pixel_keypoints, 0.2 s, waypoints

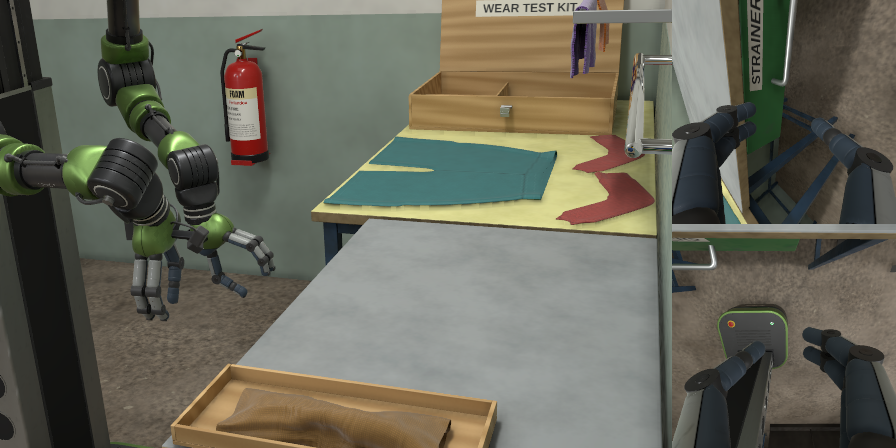R -261 119 1257, 4 94 33, -24 33 -91, 40, tips 0 -29 146, 12 28 147, -12 28 147. L -156 101 1548, 68 73 2, -65 59 47, 59, tips 0 39 145, 12 -38 147, -12 -38 147. Base. Camera 1405, -5 -94 -34

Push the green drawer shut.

R320505500338602502319629498t500499500i500501500m500501500 L372484511400573514427537513t500500500i500500500m500500500 B500500500
